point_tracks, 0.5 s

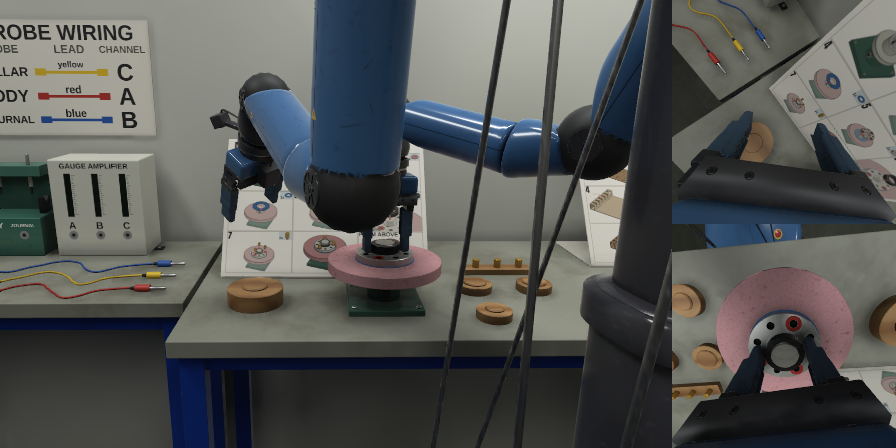R 87 35 935, -1 97 25, -99 2 -12, 56. L -154 -38 960, -21 68 70, 72 -37 59, 84. Base. Camera 379, 1 -97 -25
0: (386.8, 175.2, 0.905)
1: (405.6, 242.3, 0.940)
2: (363.2, 243.5, 0.930)
10: (256.9, 150.3, 0.876)
11: (272.3, 192.2, 0.990)
12: (225.2, 212.5, 0.929)
base: (0.000, 0.000, 0.000)

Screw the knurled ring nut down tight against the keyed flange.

0: (386.7, 175.1, 0.905)
1: (393.4, 237.7, 0.966)
2: (375.3, 248.3, 0.902)
10: (256.9, 150.2, 0.876)
11: (272.3, 192.2, 0.990)
12: (225.2, 212.5, 0.929)
